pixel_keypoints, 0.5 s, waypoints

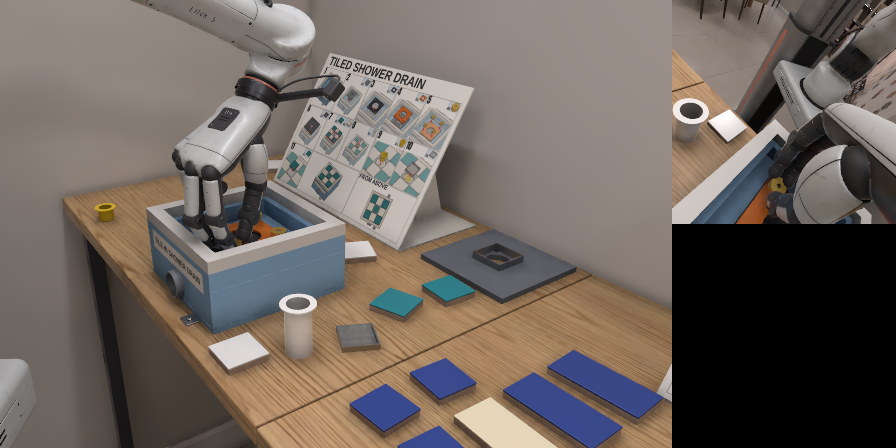R -149 18 914, 0 92 39, -65 30 -70, 14, tips 20 46 176, 34 81 178, 9 80 178, -14 61 80, -31 60 72. Base. Camera 492, 1 -91 -41

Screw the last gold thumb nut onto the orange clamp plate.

R392394497409511492383516506t500498500i500501500m500502500r500500500l501500500 B500500500
